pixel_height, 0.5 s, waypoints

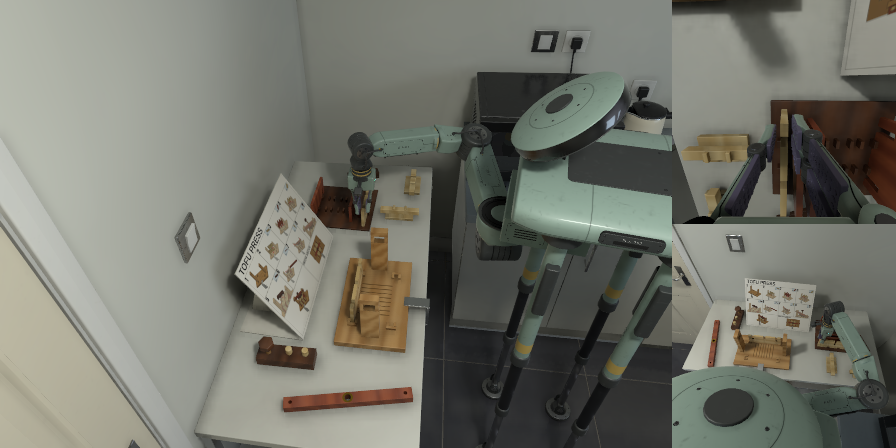R 16 1138 1278, 0 100 0, -98 0 19, 19. Base. Camera 1227, -5 69 72, 100 7 0

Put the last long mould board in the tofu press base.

R362210068500500500500 B500500500
